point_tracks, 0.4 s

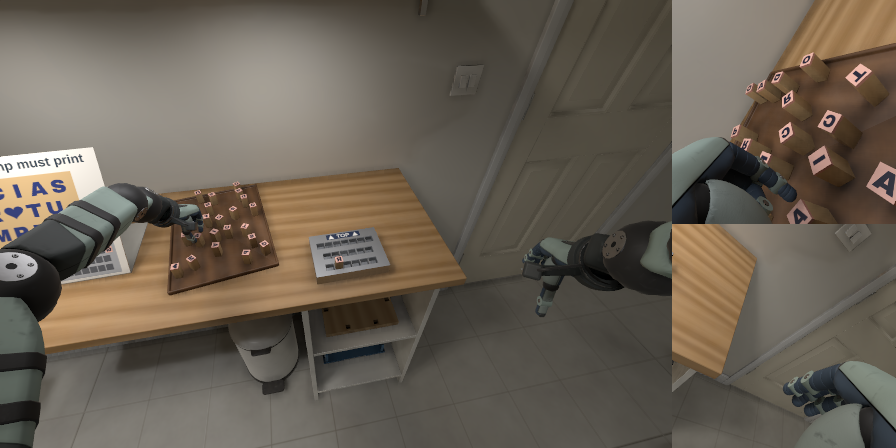R 316 94 475, 0 73 69, 29 -66 70, 81, tips 13 -10 103, 18 89 104, 3 90 105, -11 90 102. L -359 25 773, 0 73 68, -9 68 -73, 14, tips 13 -20 104, 13 -58 105, 6 -37 62, -8 -34 55. Base. Head -4 43. Camera 597, 0 -73 -69
0: (576.4, 227.9, 0.393)
1: (540.7, 309.3, 0.440)
2: (529.5, 258.6, 0.510)
3: (0.013, -0.010, 0.103)
4: (0.018, 0.089, 0.104)
5: (0.003, 0.090, 0.105)
6: (-0.011, 0.090, 0.102)
10: (179.7, 196.1, 0.691)
11: (193.1, 237.6, 0.761)
12: (198.7, 228.2, 0.786)
13: (0.013, -0.020, 0.104)
14: (0.013, -0.058, 0.105)
15: (0.006, -0.037, 0.062)
16: (-0.008, -0.034, 0.055)
base: (0.000, 0.000, 0.000)
head: (-0.065, 0.751)

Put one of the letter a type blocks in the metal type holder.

0: (576.2, 228.1, 0.392)
1: (540.5, 309.7, 0.439)
2: (529.3, 258.8, 0.509)
10: (180.3, 199.2, 0.696)
11: (193.6, 240.1, 0.766)
12: (199.2, 230.6, 0.791)
13: (0.013, -0.021, 0.104)
15: (0.005, -0.036, 0.062)
16: (-0.008, -0.033, 0.055)
